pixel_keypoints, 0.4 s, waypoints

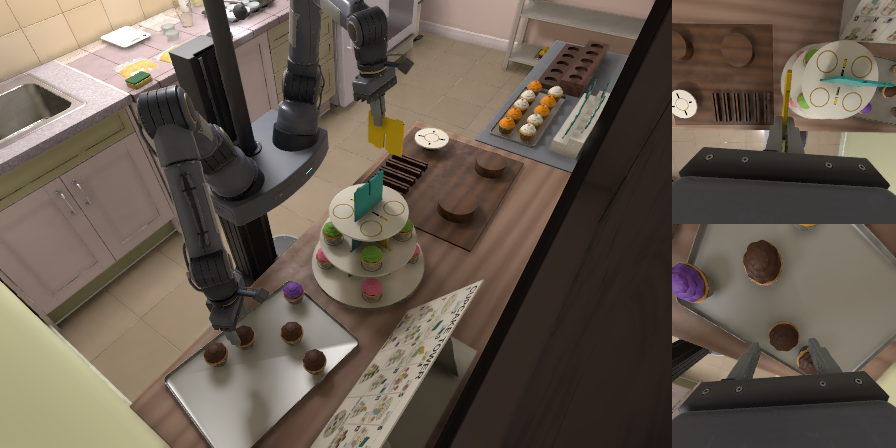R -227 239 1017, 8 68 73, -10 73 -67, 69. L 108 -259 1071, 18 74 65, -63 59 -50, 4. Base. Camera 988, -4 -68 -73

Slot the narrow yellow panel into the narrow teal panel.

R390607500 L525278405530356413535351410 B500500500
